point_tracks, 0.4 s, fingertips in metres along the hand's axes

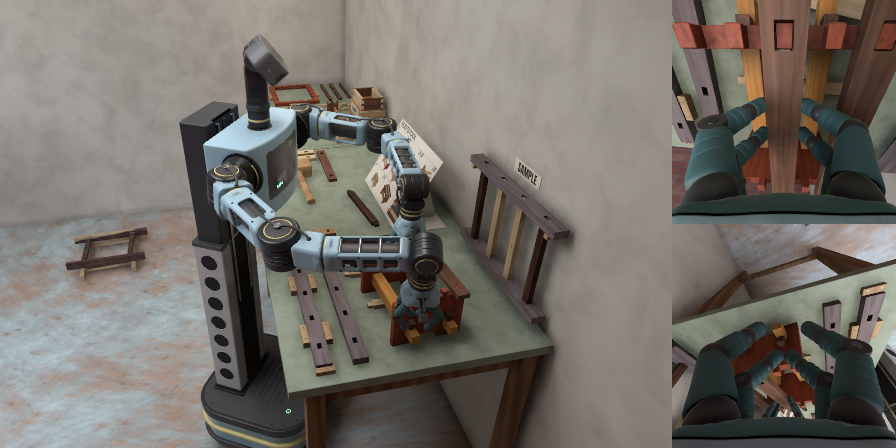R 183 217 1191, 1 71 70, -100 -2 3, 35, tips 18 -25 131, 19 25 131, -19 8 131, -19 -8 131. L 196 93 1454, -3 86 51, 95 -13 27, 29, tips 19 22 130, 19 -23 131, -19 -23 130, -19 22 130. Base. Camera 1010, 0 -85 -53
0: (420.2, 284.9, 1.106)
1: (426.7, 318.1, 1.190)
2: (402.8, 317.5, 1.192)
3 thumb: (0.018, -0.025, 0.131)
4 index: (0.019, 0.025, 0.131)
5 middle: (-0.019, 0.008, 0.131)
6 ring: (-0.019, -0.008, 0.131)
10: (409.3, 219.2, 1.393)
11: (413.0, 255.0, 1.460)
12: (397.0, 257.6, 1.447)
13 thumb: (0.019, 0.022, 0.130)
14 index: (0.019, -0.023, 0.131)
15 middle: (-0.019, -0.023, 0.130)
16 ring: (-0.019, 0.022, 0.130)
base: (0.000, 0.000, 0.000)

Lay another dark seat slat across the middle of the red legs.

0: (420.4, 285.3, 1.106)
1: (426.9, 318.4, 1.190)
2: (403.0, 317.7, 1.192)
4 index: (0.019, 0.026, 0.131)
5 middle: (-0.019, 0.009, 0.131)
6 ring: (-0.019, -0.008, 0.132)
10: (409.2, 221.7, 1.396)
11: (410.6, 257.6, 1.462)
12: (399.0, 259.5, 1.452)
13 thumb: (0.019, 0.019, 0.130)
14 index: (0.019, -0.018, 0.129)
15 middle: (-0.019, -0.018, 0.129)
16 ring: (-0.019, 0.017, 0.129)
